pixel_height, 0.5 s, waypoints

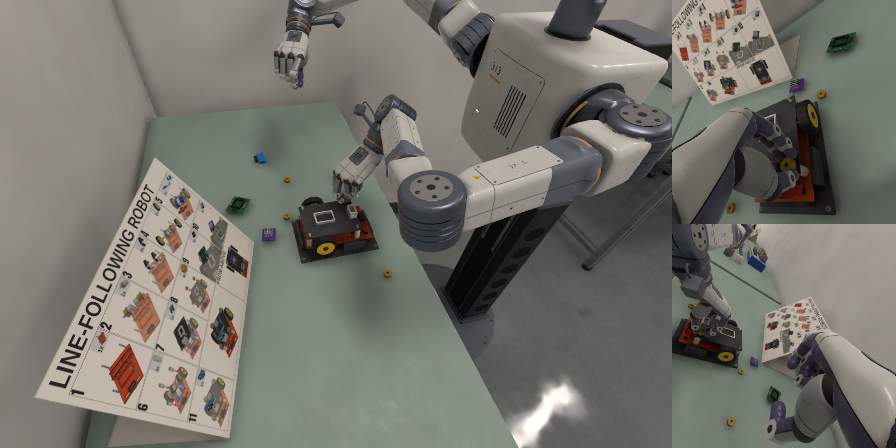R -84 400 838, -4 94 -34, -12 -34 -93, 27, tips 17 18 106, 16 76 107, 6 44 74, -10 40 66, -22 39 59. L 51 566 626, -1 100 -1, 82 1 57, 11, tips 14 -32 124, 24 -56 125, 6 -60 125, -10 -43 56, -22 -42 51. Base. Camera 657, 3 73 68, 100 -4 0

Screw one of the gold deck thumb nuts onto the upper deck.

R296089257t500500500i500500500m500500500r500500500l501500500 L346194088502549499489t501490497i499503499m499507497r500500500l500500500 B500500500
